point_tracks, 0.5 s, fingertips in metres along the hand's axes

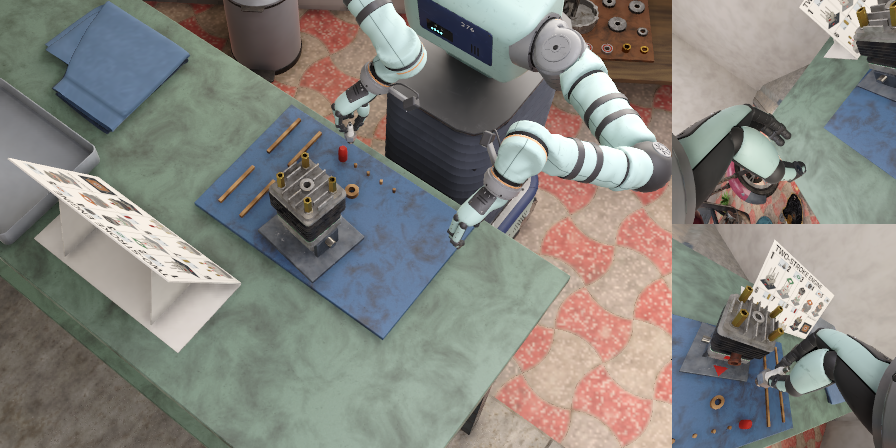R 28 -185 1757, 2 49 87, -97 22 -10, 1, tips 13 30 105, 13 50 105, 6 37 54. L 232 12 1627, 2 49 87, 74 -59 31, 34, tips 13 -16 104, 17 -63 105, 4 -63 105. Base. Camera 1719, -2 -48 -87
0: (349.3, 87.8, 1.652)
1: (354.7, 125.2, 1.758)
2: (344.2, 127.5, 1.756)
3 thumb: (0.013, 0.030, 0.105)
4 index: (0.013, 0.050, 0.105)
5 middle: (0.006, 0.037, 0.054)
10: (473.8, 194.7, 1.522)
11: (476.8, 220.8, 1.635)
12: (455.4, 238.9, 1.618)
13 thumb: (0.013, -0.016, 0.104)
14 index: (0.017, -0.063, 0.105)
15 middle: (0.004, -0.063, 0.105)
base: (0.000, 0.000, 0.000)

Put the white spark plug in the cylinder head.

0: (311.6, 110.5, 1.586)
1: (319.4, 147.9, 1.692)
2: (308.8, 150.2, 1.690)
3 thumb: (0.014, 0.042, 0.101)
4 index: (0.015, 0.038, 0.101)
10: (473.6, 195.1, 1.522)
11: (476.6, 221.1, 1.635)
12: (455.2, 239.2, 1.618)
15 middle: (0.004, -0.062, 0.105)
